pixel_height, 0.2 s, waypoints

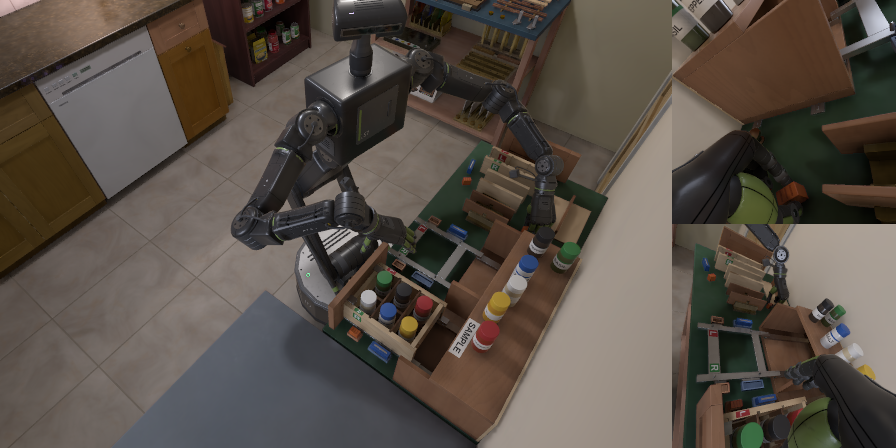R 124 949 657, 0 100 1, 98 0 22, 96, tips 15 -12 123, 21 106 124, 4 106 125, -13 107 122, -28 104 102. L 632 1189 886, 0 100 0, 12 0 99, 8, tips 15 -27 125, 16 -58 126, 6 -43 74, -10 -40 66, -21 -39 60. Base. Camera 1213, 0 79 61, 100 1 0

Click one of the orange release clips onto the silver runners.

R385244264500501500500 L527228025500501500492t500495500i501505500m500500500r500500500l500500500 B500500500
